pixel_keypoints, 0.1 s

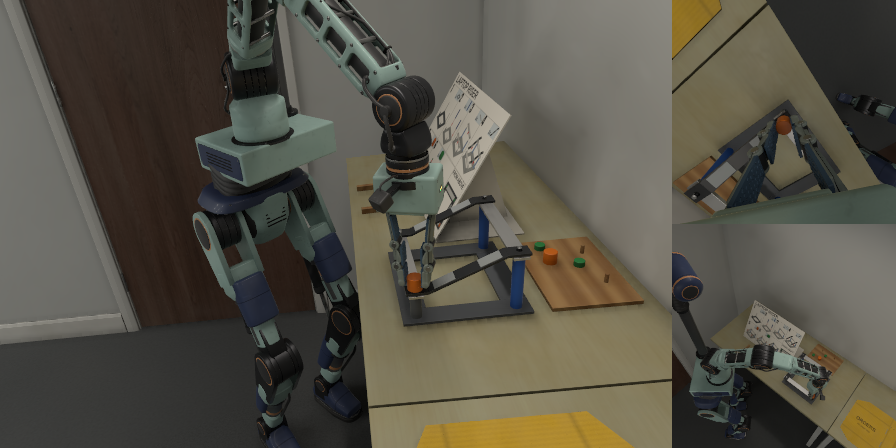R 129 80 840, 12 88 45, -93 -5 36, 24. Base. Camera 566, -11 -88 -46

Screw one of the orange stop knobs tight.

R572473501581572504570569497 B500500500
